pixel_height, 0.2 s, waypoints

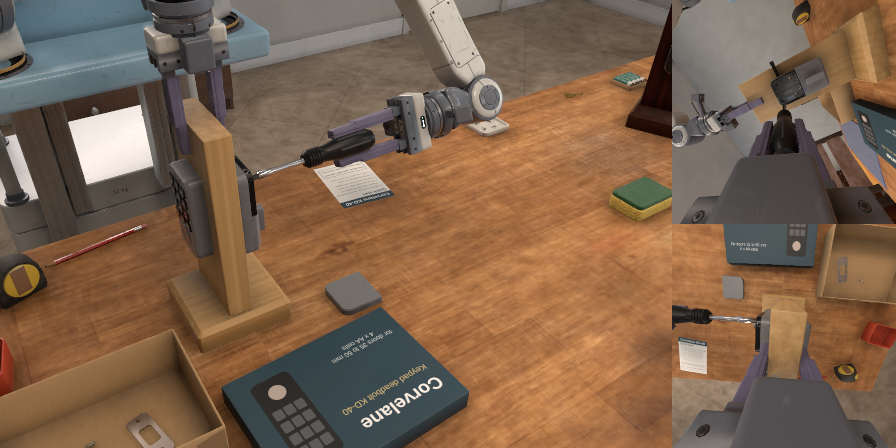R -165 365 664, 0 100 -1, -86 0 -51, 35. L 4 422 742, -85 2 -53, 21 93 -29, 29. Camera 649, 0 60 80, 100 1 0

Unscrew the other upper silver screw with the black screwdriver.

R202141278501500501490 L339144230498499503490
